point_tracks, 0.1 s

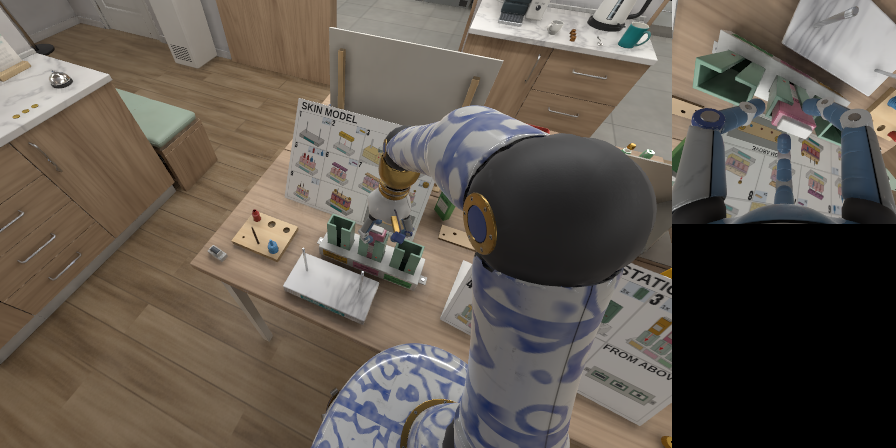R 106 18 701, -4 57 82, -90 -38 22, 50, tips 0 -33 146, 28 16 146, -29 17 146. Base. Camera 732, 0 -58 -81
0: (389.5, 198.1, 0.602)
1: (393.9, 236.4, 0.693)
2: (366.3, 225.0, 0.708)
3: (0.000, -0.033, 0.146)
4: (0.028, 0.016, 0.146)
5: (-0.029, 0.017, 0.146)
base: (0.000, 0.000, 0.000)

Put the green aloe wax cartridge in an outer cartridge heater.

0: (390.8, 191.8, 0.587)
1: (395.2, 231.9, 0.677)
2: (366.9, 220.3, 0.693)
